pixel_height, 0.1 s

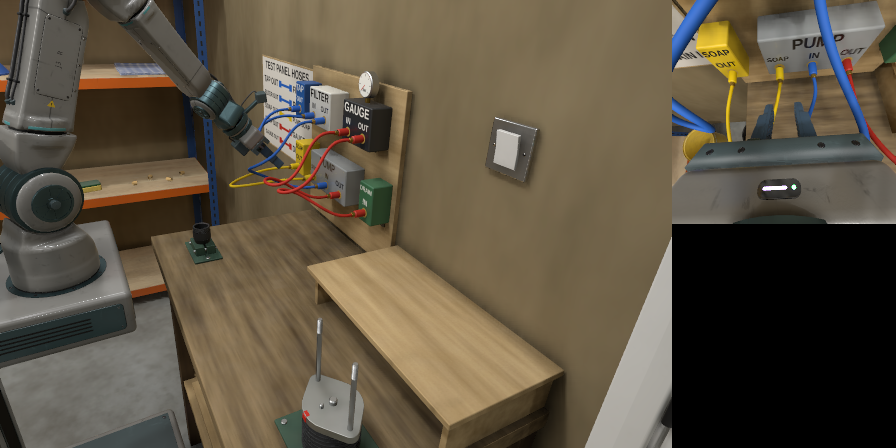R -139 355 1104, 60 72 35, 48 2 -87, 29. Camera 582, 2 43 90, 100 -5 0

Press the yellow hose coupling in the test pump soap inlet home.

R283164212501500503500
